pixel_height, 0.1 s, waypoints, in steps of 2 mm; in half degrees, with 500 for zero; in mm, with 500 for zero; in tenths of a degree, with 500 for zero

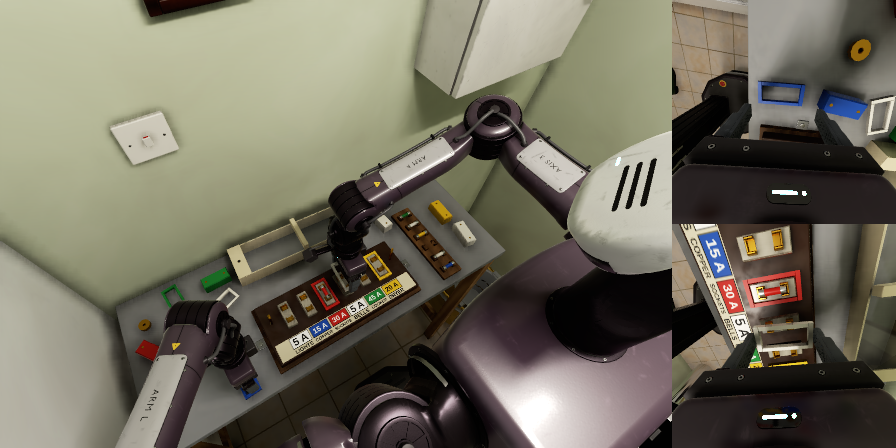R 36 797 402, 0 100 0, -45 0 89, 81. L -190 817 180, 1 100 0, -56 0 83, 92. Base. Camera 1734, 1 82 57, 100 -2 0

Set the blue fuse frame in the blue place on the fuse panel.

R342276466501492500496 L240373452500500500500 B500499500
